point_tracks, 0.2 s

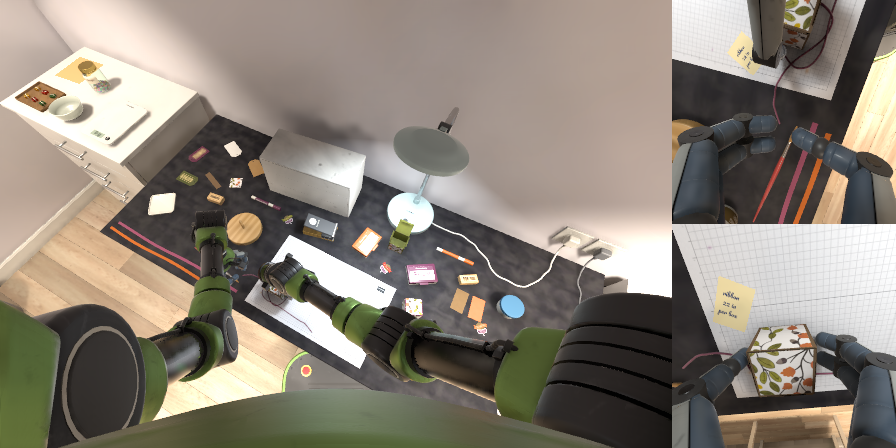R -188 210 1006, 0 47 88, 87 44 -23, 67, tips 0 -43 143, 12 41 144, -12 42 144. L -315 160 986, 21 45 87, -33 87 -37, 14, tips 0 16 129, 12 -15 130, -12 -15 130. Base. Head 0 62. Camera 1015, 0 -47 -88
0: (272.0, 274.6, 0.900)
1: (267.8, 279.7, 1.016)
2: (289.4, 292.4, 0.996)
3: (0.000, -0.043, 0.143)
4: (0.012, 0.041, 0.144)
5: (-0.012, 0.042, 0.144)
10: (218.9, 259.6, 0.882)
11: (236.4, 276.9, 0.980)
12: (241.1, 267.3, 0.993)
13: (0.000, 0.016, 0.129)
14: (0.012, -0.015, 0.130)
15: (-0.012, -0.015, 0.130)
base: (0.000, 0.000, 0.000)
head: (-0.001, 1.081)

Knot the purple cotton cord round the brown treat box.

0: (270.0, 272.0, 0.878)
1: (266.0, 278.2, 0.993)
2: (288.5, 289.9, 0.974)
3: (0.000, -0.041, 0.140)
4: (0.012, 0.040, 0.141)
5: (-0.012, 0.040, 0.141)
10: (218.8, 259.5, 0.882)
11: (236.4, 276.9, 0.980)
12: (241.1, 267.3, 0.993)
13: (0.000, 0.016, 0.130)
14: (0.012, -0.015, 0.131)
15: (-0.012, -0.014, 0.130)
